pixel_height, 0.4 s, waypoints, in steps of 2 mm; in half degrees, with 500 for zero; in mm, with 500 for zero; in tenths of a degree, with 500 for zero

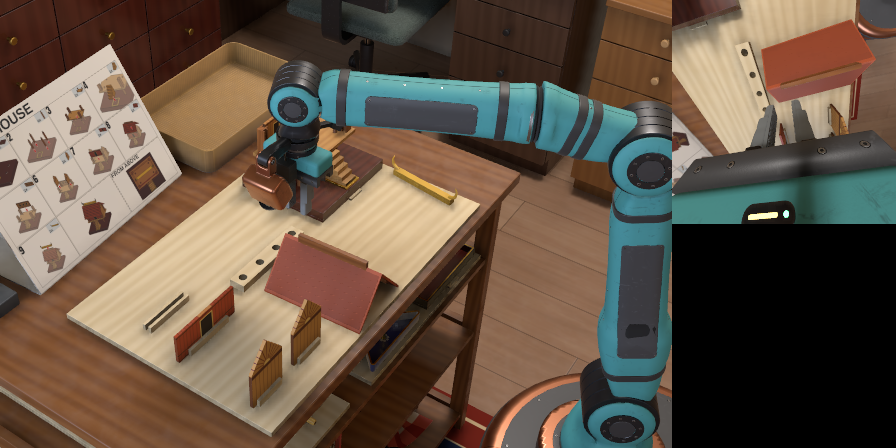R -41 1066 1317, 0 100 2, 83 1 -56, 22. Base. Camera 2116, 1 64 76, 100 -2 0

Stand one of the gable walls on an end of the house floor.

R305278517498500500500 B500500500
